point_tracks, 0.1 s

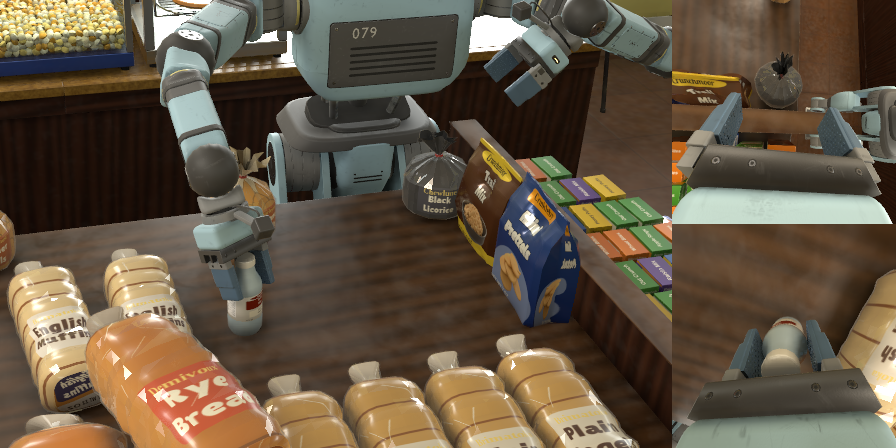R -129 86 1518, 26 93 24, -68 36 -65, 52. L 293 -246 1809, -75 63 19, -22 -51 83, 94. Camera 941, 4 -86 -51
0: (222.2, 204.9, 1.489)
1: (263.8, 272.8, 1.541)
2: (227.6, 292.3, 1.495)
10: (559.3, 35.0, 1.786)
11: (493.1, 68.4, 1.856)
12: (516.4, 94.6, 1.762)

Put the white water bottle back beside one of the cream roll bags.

0: (222.1, 204.9, 1.489)
1: (262.6, 273.6, 1.540)
2: (228.6, 291.7, 1.496)
10: (559.4, 35.0, 1.786)
11: (493.2, 68.5, 1.856)
12: (516.4, 94.6, 1.762)
